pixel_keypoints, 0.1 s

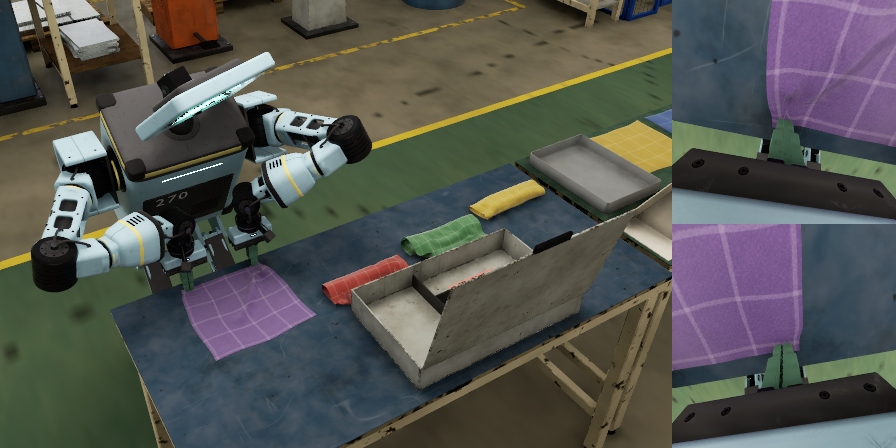R -393 164 1867, 1 80 61, -85 33 -41, 1. L -230 101 1947, 2 80 61, -86 32 -40, 0. Base. Camera 1272, -1 -80 -61

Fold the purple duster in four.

R346539500358588501348594500 L413503501412557499423550502 B500500500
